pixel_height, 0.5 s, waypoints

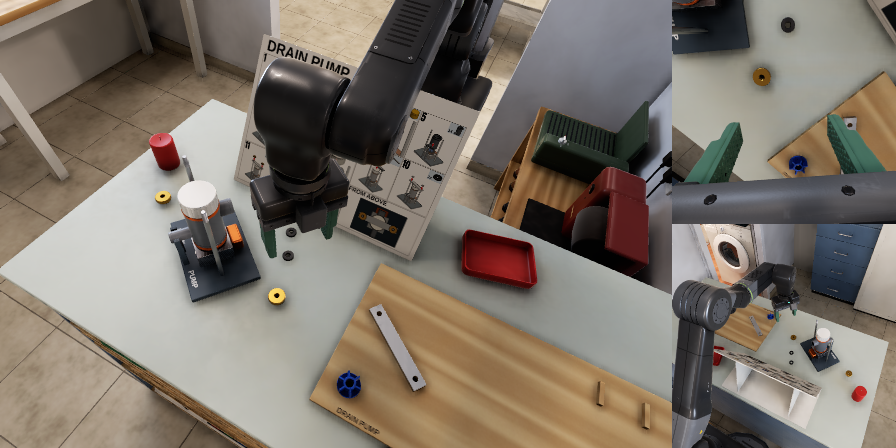R -13 456 309, 0 100 0, 90 0 43, 74. Base. Camera 646, 7 80 59, 100 -9 0

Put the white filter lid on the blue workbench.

R199177217500501500500 B500500500
